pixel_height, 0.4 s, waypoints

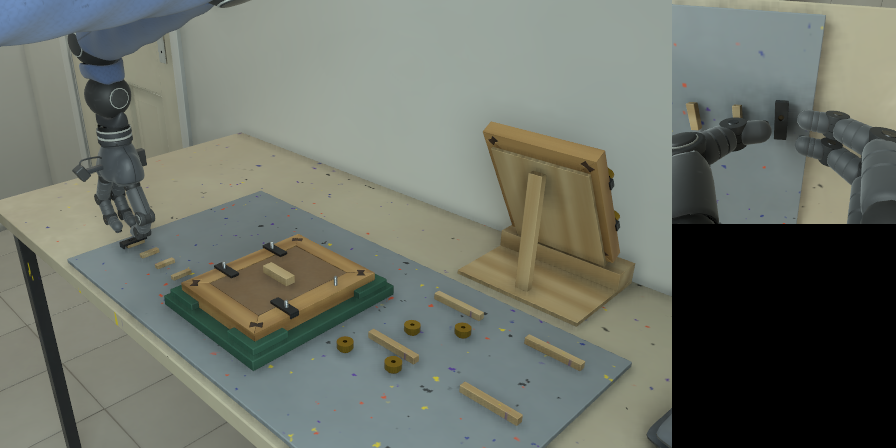R -396 576 1148, 0 100 0, -68 0 73, 25, tips 0 -25 159, 15 23 160, -15 23 160. Base. Camera 614, -1 44 90, 100 1 0

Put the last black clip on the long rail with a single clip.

R132239021500500500501t500500500i500500500m500500500 B500500500
